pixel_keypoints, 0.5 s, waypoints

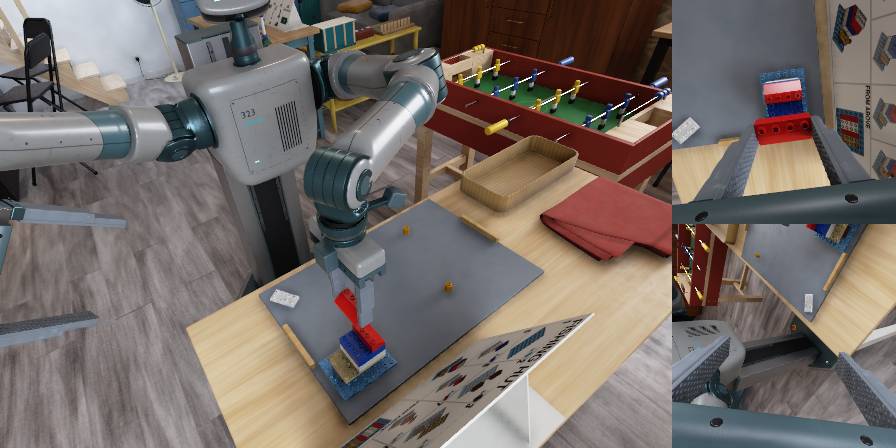R -315 62 505, 42 5 91, -32 94 9, 128. L 27 136 646, 9 75 66, 57 50 -65, 62. Camera 732, -10 -75 -65

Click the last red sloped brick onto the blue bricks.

R154577500 L510609604527689600505649582
